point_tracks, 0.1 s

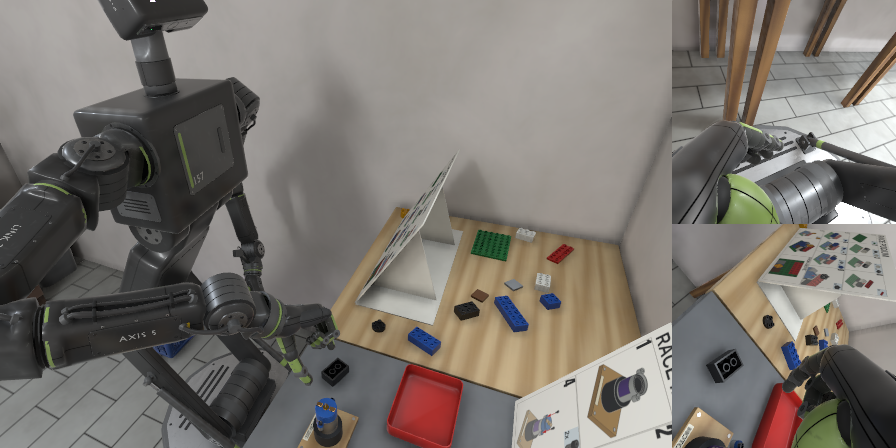R -29 228 672, 41 87 29, 46 -47 75, 42, tips 15 8 125, 15 86 126, 6 43 75, -10 40 66, -21 39 59. L -305 297 1273, -53 84 -12, -80 -45 39, 96, tips 15 12 123, 21 -106 124, 4 -106 125, -12 -107 122, -28 -104 102. Base. Camera 1464, -4 -85 -53
0: (286.3, 300.5, 0.637)
1: (308.5, 371.8, 0.648)
2: (326.6, 345.2, 0.695)
3: (0.015, 0.008, 0.125)
4: (0.015, 0.086, 0.126)
5: (0.006, 0.043, 0.075)
6: (-0.010, 0.040, 0.066)
7: (-0.021, 0.039, 0.059)
10: (260.3, 283.6, 1.288)
11: (227.0, 306.2, 1.296)
12: (252.8, 325.7, 1.251)
13: (0.015, 0.012, 0.123)
14: (0.021, -0.106, 0.124)
15: (0.004, -0.106, 0.125)
16: (-0.012, -0.107, 0.122)
17: (-0.028, -0.104, 0.102)
base: (0.000, 0.000, 0.000)

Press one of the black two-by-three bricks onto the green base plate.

0: (286.4, 297.6, 0.672)
1: (311.7, 365.3, 0.676)
2: (329.5, 342.3, 0.717)
3: (0.015, 0.013, 0.124)
4: (0.015, 0.081, 0.126)
5: (0.006, 0.043, 0.074)
10: (260.4, 283.6, 1.288)
11: (227.0, 306.2, 1.296)
12: (252.8, 325.8, 1.251)
16: (-0.013, -0.107, 0.122)
